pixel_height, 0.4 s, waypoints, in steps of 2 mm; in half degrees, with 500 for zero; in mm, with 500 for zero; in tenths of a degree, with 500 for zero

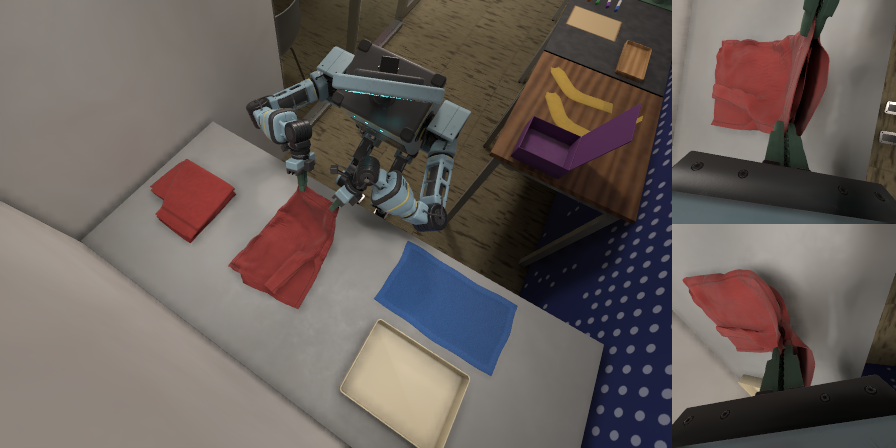R -85 959 598, 5 87 -50, 52 41 75, 3. L 28 951 513, -48 86 -15, 53 42 73, 3. Base. Camera 1907, 3 90 43, 100 -4 0

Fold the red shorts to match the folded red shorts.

R309189456498499502501 L339209460497498500497
